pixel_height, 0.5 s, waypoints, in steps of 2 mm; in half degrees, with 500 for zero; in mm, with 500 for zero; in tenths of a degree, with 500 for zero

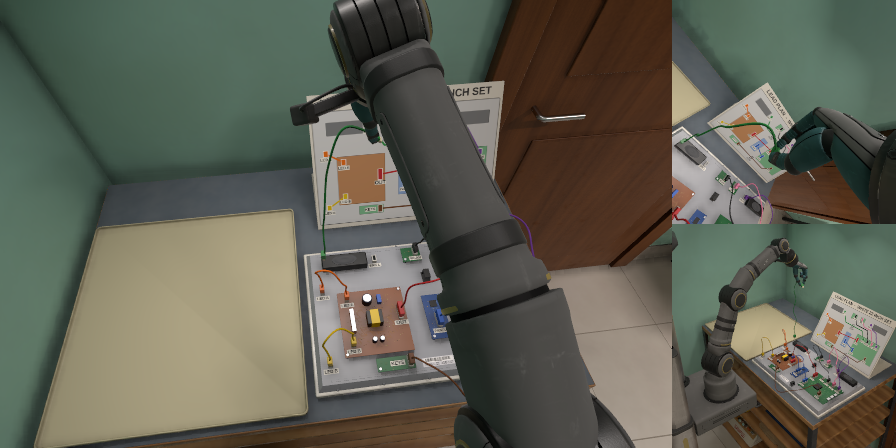R 46 343 400, 20 98 2, -11 0 99, 2, tips 13 29 104, 13 50 105, 5 38 52. Base. Camera 1601, 0 81 59, 100 0 0

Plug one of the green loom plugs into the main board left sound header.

R437137622500500500498t501512496i502490496m500500500 B500500500
